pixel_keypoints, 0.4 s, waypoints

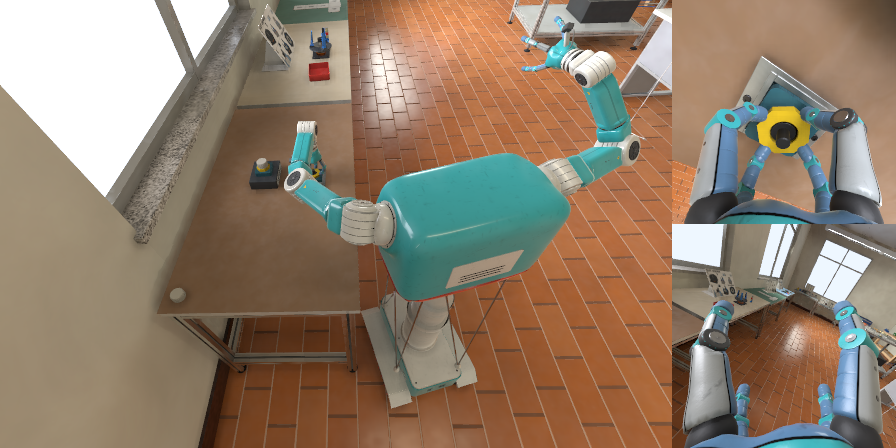R 652 -569 990, -24 -70 67, 92 5 38, 126, tips 0 -73 123, 72 0 123, 0 72 123, -72 0 123. L -98 -228 1364, 6 63 77, -98 -13 18, 49, tips 0 32 123, 32 0 123, 0 -30 122, -30 0 122. Base. Camera 957, -6 -62 -78

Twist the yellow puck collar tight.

R730252500i500500500m500500500 L474388500474416507479426493t500486495i480500493m500519493r519500494 B500500500
